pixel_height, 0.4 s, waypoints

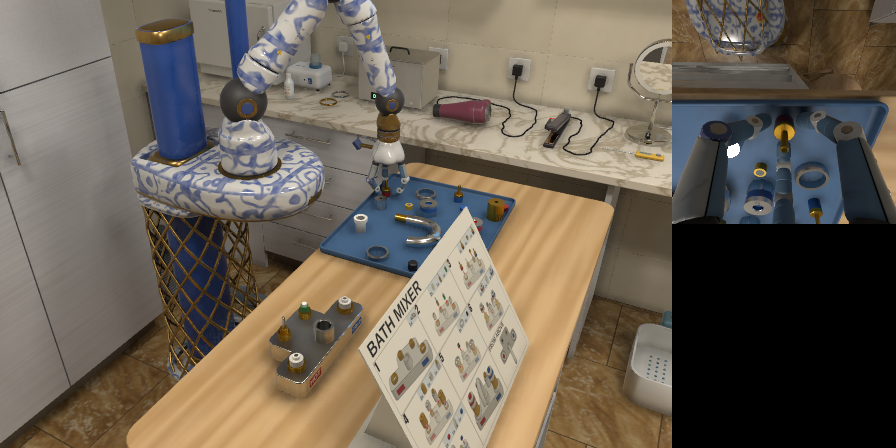R 125 785 1482, -1 100 0, 85 0 53, 34, tips 0 -25 146, 22 13 146, -22 12 146. Base. Camera 810, -1 52 86, 100 2 0

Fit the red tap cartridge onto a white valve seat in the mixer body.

R386188026500500500487t500507500i494497500m506497500 B500500500
